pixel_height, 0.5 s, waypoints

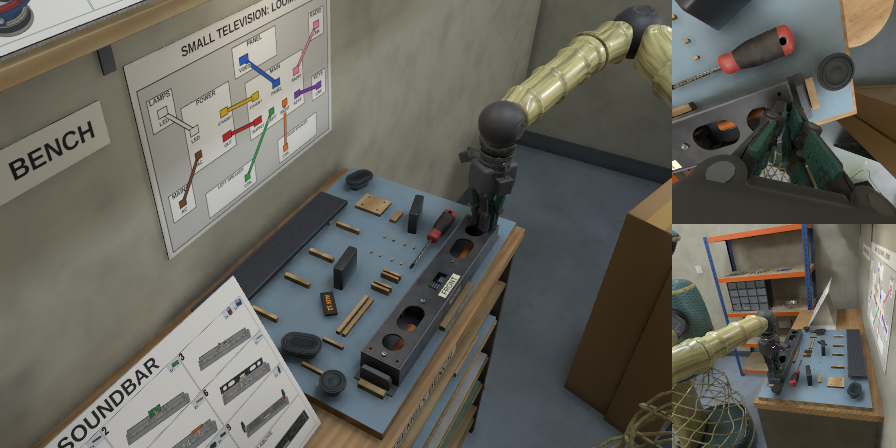R 310 809 1028, 0 100 0, 93 0 37, 8. Base. Camera 897, 0 62 78, 100 1 0

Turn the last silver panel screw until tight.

R479218087500602500492 B500500500
